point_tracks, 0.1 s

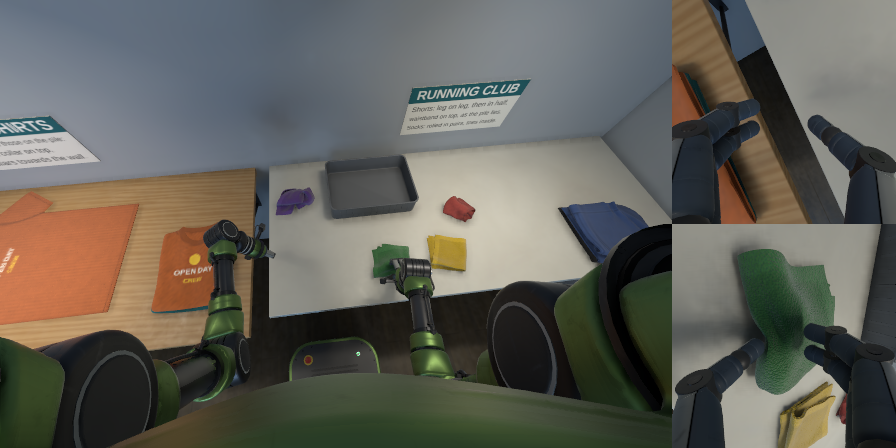R 227 179 1001, -6 -13 99, -8 -99 -14, 38, tips 0 -28 146, 12 27 147, -12 27 147. L -279 93 976, -5 13 99, 90 43 -2, 46, tips 0 32 146, 12 -31 147, -12 -31 147. Base. Camera 1815, 0 -48 -87
0: (404.0, 280.3, 0.883)
1: (394.4, 276.6, 1.005)
2: (393.7, 262.1, 0.997)
3: (0.000, -0.028, 0.146)
4: (0.012, 0.027, 0.147)
5: (-0.012, 0.027, 0.147)
10: (252.1, 246.7, 0.857)
11: (268.6, 251.7, 0.976)
12: (252.9, 244.1, 0.977)
13: (0.000, 0.032, 0.146)
14: (0.012, -0.031, 0.147)
15: (-0.012, -0.031, 0.147)
base: (0.000, 0.000, 0.000)

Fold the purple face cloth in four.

0: (405.8, 278.9, 0.855)
1: (396.1, 278.0, 0.976)
2: (395.9, 261.9, 0.972)
3: (0.000, -0.029, 0.146)
4: (0.012, 0.029, 0.147)
5: (-0.012, 0.029, 0.147)
10: (252.0, 246.7, 0.857)
11: (268.5, 251.7, 0.976)
12: (252.9, 244.1, 0.977)
